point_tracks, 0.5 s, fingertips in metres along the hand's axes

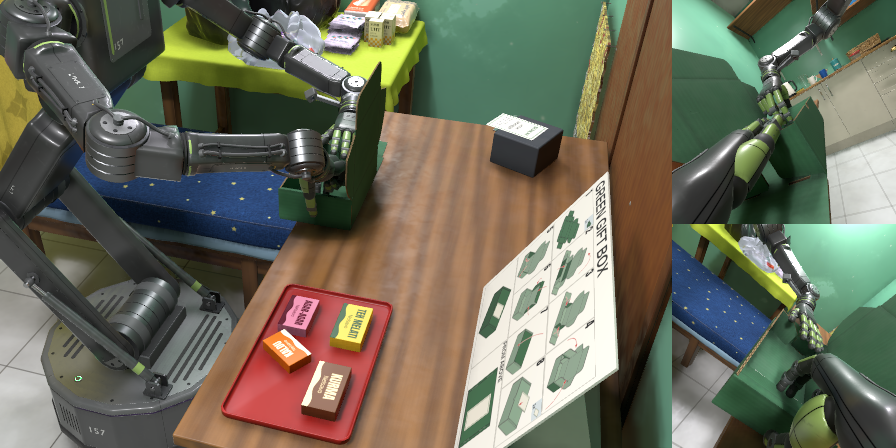R -36 -46 1413, 3 73 68, 26 -66 70, 45, tips 15 17 124, 24 77 125, 6 78 125, -10 40 66, -21 39 59. L 0 -121 1607, -17 98 -3, -3 3 100, 30, tips 54 -104 74, 27 -144 97, 5 -154 102, -18 -145 97, -41 -123 85. Base. Camera 1615, 2 -82 -57
0: (313.5, 149.3, 1.331)
1: (311.7, 210.1, 1.390)
2: (321.1, 188.4, 1.436)
3 thumb: (0.015, 0.017, 0.124)
4 index: (0.024, 0.077, 0.125)
5 middle: (0.006, 0.078, 0.125)
6 ring: (-0.010, 0.040, 0.066)
7 little: (-0.021, 0.039, 0.059)
10: (344.4, 114.4, 1.610)
11: (334.7, 169.1, 1.631)
12: (335.4, 166.8, 1.582)
13 thumb: (0.054, -0.104, 0.074)
14 index: (0.027, -0.144, 0.097)
15 middle: (0.005, -0.154, 0.102)
16 ring: (-0.018, -0.145, 0.097)
17 little: (-0.041, -0.123, 0.085)
base: (0.000, 0.000, 0.000)

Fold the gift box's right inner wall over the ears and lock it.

0: (300.8, 148.2, 1.355)
1: (311.1, 209.8, 1.399)
2: (320.3, 194.4, 1.440)
3 thumb: (0.015, 0.023, 0.124)
4 index: (0.023, 0.074, 0.125)
5 middle: (0.006, 0.074, 0.124)
6 ring: (-0.010, 0.040, 0.064)
7 little: (-0.021, 0.039, 0.058)
10: (344.0, 121.3, 1.620)
11: (332.6, 175.1, 1.645)
12: (333.7, 173.5, 1.592)
13 thumb: (0.057, -0.101, 0.077)
16 ring: (-0.017, -0.144, 0.098)
17 little: (-0.043, -0.117, 0.091)
